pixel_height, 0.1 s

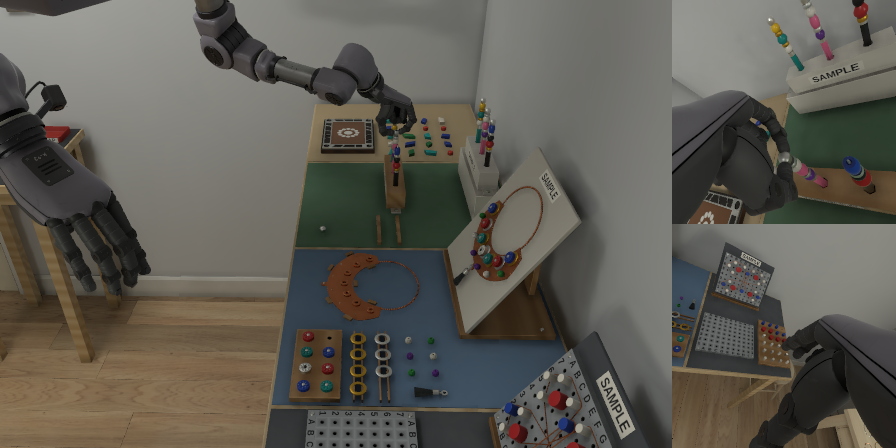R -275 403 551, 0 100 0, 87 0 -49, 96, tips 15 -12 123, 26 105 124, 5 106 125, -16 106 122, -40 102 103. L 137 630 1339, 4 100 1, -86 4 -51, 2, tips 15 -33 108, 22 -57 109, 5 -44 67, -12 -41 59, -27 -39 53. Base. Camera 777, -1 55 83, 100 1 0

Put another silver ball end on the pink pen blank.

R096254373 L395134147499515501498t501497499i500503499m500500500r500500500l500500500
